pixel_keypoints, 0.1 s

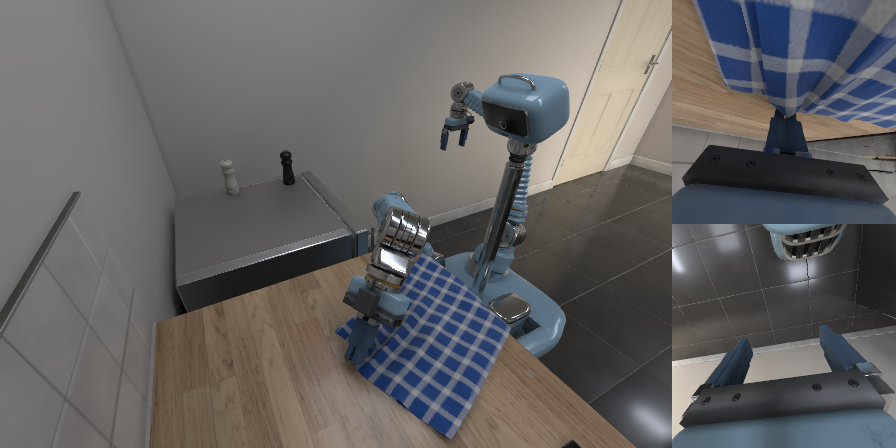R 521 -352 1358, 4 83 55, -91 26 -33, 94. L 34 221 517, -35 94 1, 77 30 -57, 3. Camera 1405, -4 -83 -55

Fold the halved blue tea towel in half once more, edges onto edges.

R620340500 L543586494522690497513681491
